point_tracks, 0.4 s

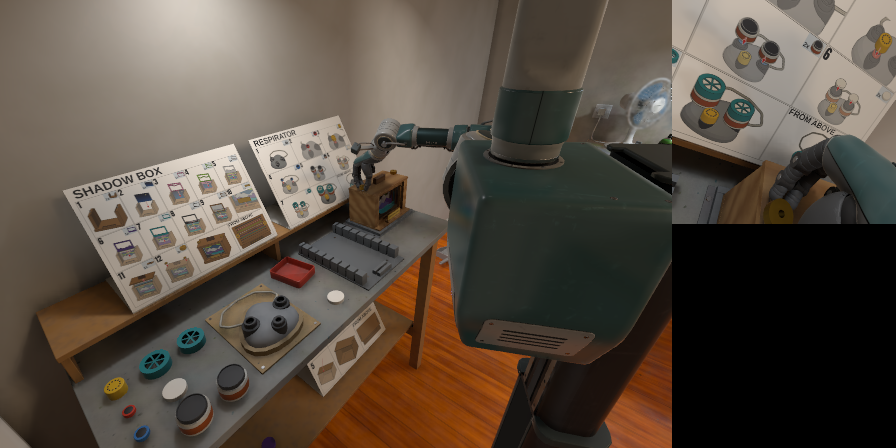R 94 -132 1106, 4 86 51, -50 -42 75, 20, tips 16 30 124, 23 64 125, 6 66 125, -10 40 64, -21 39 58. Base. Camera 1447, -4 -87 -50
0: (362.3, 150.8, 1.045)
1: (365.6, 186.6, 1.091)
2: (359.0, 182.8, 1.121)
3: (0.016, 0.030, 0.124)
4: (0.023, 0.064, 0.125)
5: (0.006, 0.066, 0.125)
6: (-0.010, 0.040, 0.064)
7: (-0.021, 0.039, 0.058)
base: (0.000, 0.000, 0.000)

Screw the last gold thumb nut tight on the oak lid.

0: (362.4, 150.7, 1.046)
1: (362.1, 186.0, 1.096)
2: (362.1, 183.4, 1.116)
3: (0.016, 0.044, 0.120)
4: (0.023, 0.056, 0.123)
5: (0.006, 0.057, 0.123)
6: (-0.010, 0.041, 0.060)
7: (-0.021, 0.040, 0.054)
